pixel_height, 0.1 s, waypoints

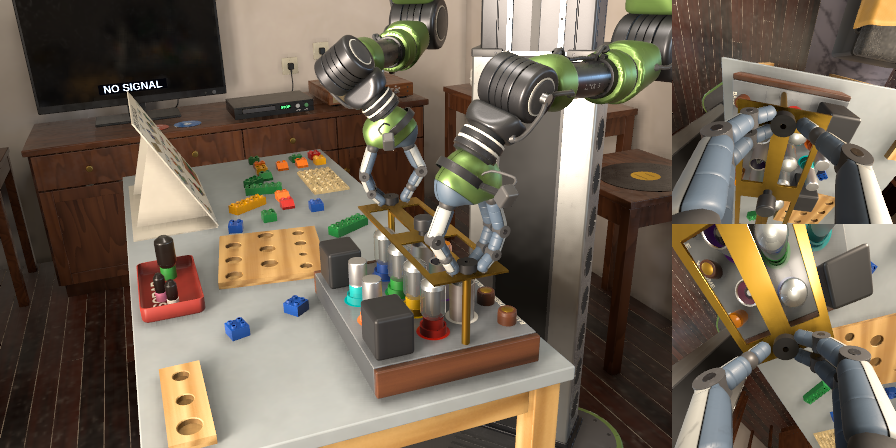R 74 390 1080, 0 100 -1, -100 0 2, 25, tips 0 -23 145, 12 19 146, -12 18 147. L 154 390 802, 1 100 0, -93 1 -38, 23, tips 0 22 145, 12 -17 147, -12 -18 147. Base. Camera 570, -2 38 93, 100 6 0

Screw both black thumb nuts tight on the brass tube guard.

R391193180501493500488t500508497i500492498m500493498 L465259180499494501486t500489496i500507497m500507498 B500500500
